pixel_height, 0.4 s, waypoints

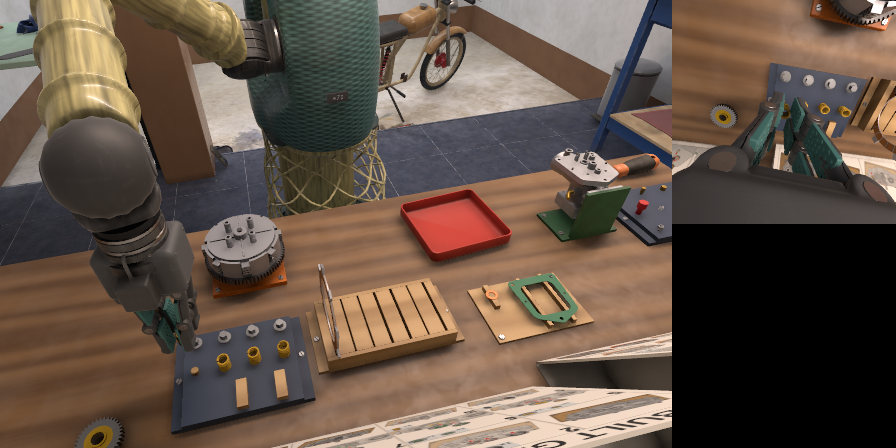R -209 423 311, 0 100 1, 100 0 9, 12. Base. Camera 529, -3 65 76, 100 4 0

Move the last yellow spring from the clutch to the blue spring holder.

R184351068499494500496 B500500500
